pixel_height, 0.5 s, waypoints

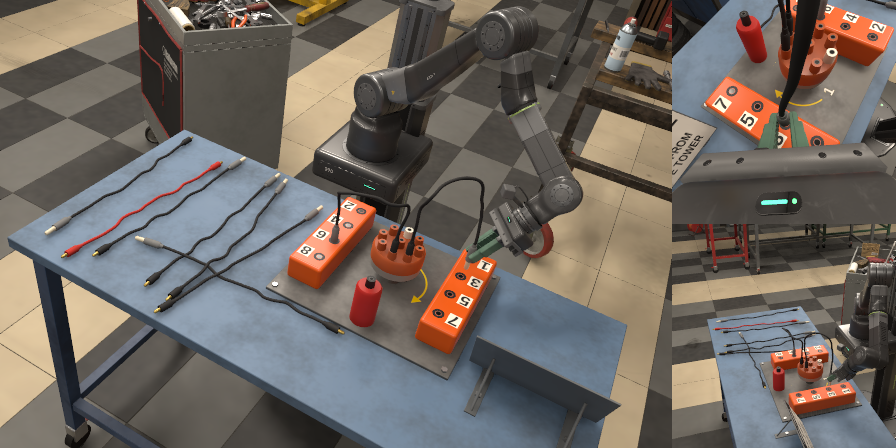R 431 886 1067, -65 76 -7, -12 -1 99, 15. Base. Camera 1028, 9 62 78, 99 -14 0

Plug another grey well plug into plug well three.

R469256129499501500485 B500500500
